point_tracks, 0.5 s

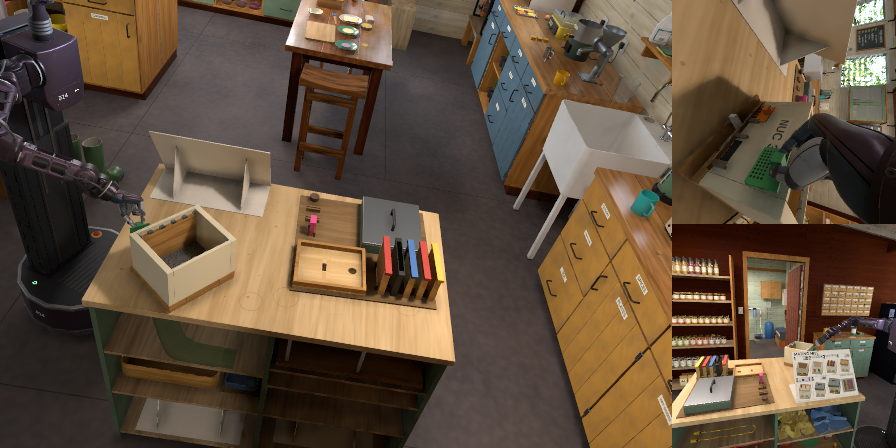R -605 -1 1621, 27 95 16, 75 -31 59, 5, tips 13 27 104, 13 51 106, 5 38 52, -9 36 47, -18 35 43. Base. Camera 1327, 17 -74 -65
0: (124.2, 184.9, 1.601)
1: (133.1, 223.9, 1.613)
2: (141.1, 221.4, 1.628)
3: (0.013, 0.027, 0.104)
4: (0.013, 0.051, 0.106)
5: (0.005, 0.038, 0.052)
6: (-0.009, 0.036, 0.047)
7: (-0.018, 0.035, 0.043)
base: (0.000, 0.000, 0.000)

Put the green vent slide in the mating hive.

0: (130.6, 197.5, 1.636)
1: (142.2, 234.7, 1.654)
2: (148.1, 232.4, 1.666)
3: (0.014, 0.035, 0.101)
4: (0.014, 0.042, 0.103)
5: (0.005, 0.038, 0.053)
7: (-0.018, 0.034, 0.043)
